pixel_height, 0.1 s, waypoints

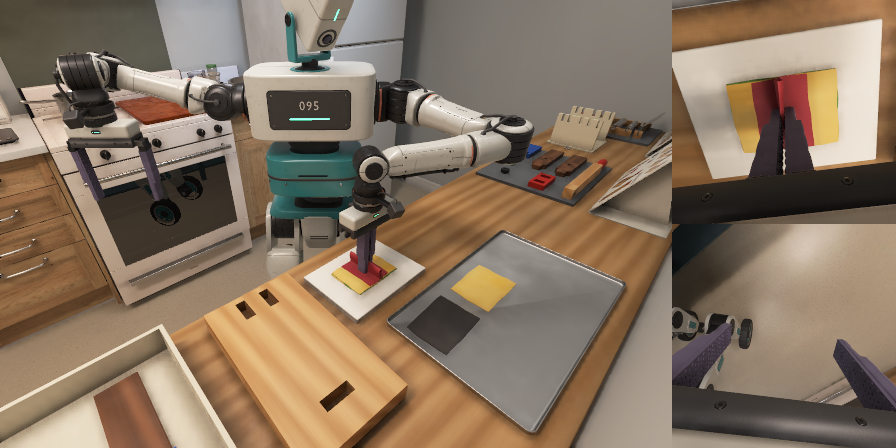R -481 368 698, 0 100 0, -100 0 2, 128. L 63 531 631, 0 100 0, -73 0 -68, 4. Base. Camera 565, -1 55 84, 100 1 0

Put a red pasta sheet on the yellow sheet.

R127193197 L364265033500500500540 B500500500
